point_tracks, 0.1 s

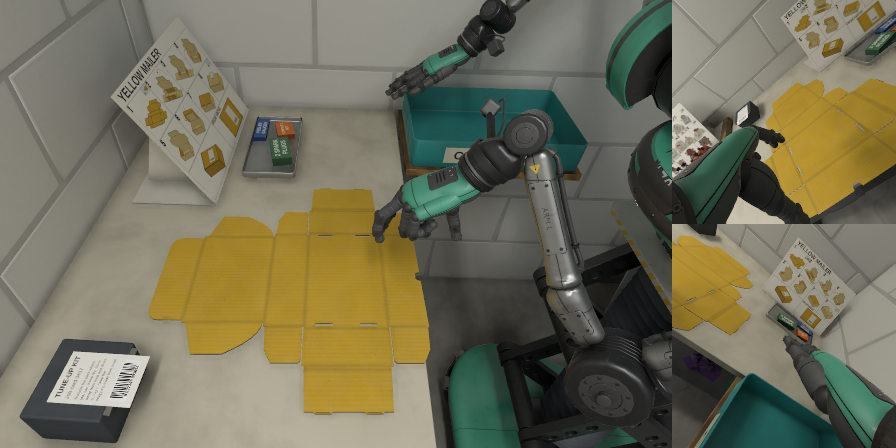R 230 -288 1053, -2 72 69, -100 -4 2, 28, tips 56 104 74, 26 141 101, 5 153 102, -17 145 97, -39 121 88. L 128 14 687, -2 72 69, 100 4 -2, 96, tips 15 12 123, 24 -105 124, 6 -106 125, -11 -41 71, -22 -38 65. Base. Camera 670, 2 -72 -69
0: (441.1, 51.8, 0.970)
1: (442.1, 102.2, 1.053)
2: (421.8, 101.5, 1.054)
3: (0.056, 0.104, 0.074)
4: (0.026, 0.141, 0.101)
5: (0.005, 0.153, 0.102)
6: (-0.017, 0.145, 0.097)
7: (-0.039, 0.121, 0.088)
10: (430.1, 169.6, 0.604)
11: (455.1, 233.6, 0.686)
12: (379.9, 230.5, 0.688)
13: (0.015, 0.012, 0.123)
14: (0.024, -0.105, 0.124)
15: (0.006, -0.106, 0.125)
16: (-0.011, -0.041, 0.071)
17: (-0.022, -0.038, 0.065)
base: (0.000, 0.000, 0.000)

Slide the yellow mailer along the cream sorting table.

0: (441.1, 51.9, 0.970)
1: (442.1, 102.2, 1.053)
2: (421.8, 101.5, 1.054)
4: (0.026, 0.144, 0.096)
7: (-0.040, 0.123, 0.085)
10: (430.1, 169.7, 0.603)
11: (455.0, 233.6, 0.685)
12: (379.8, 230.5, 0.688)
14: (0.024, -0.102, 0.125)
15: (0.006, -0.105, 0.125)
16: (-0.010, -0.041, 0.066)
17: (-0.021, -0.039, 0.059)
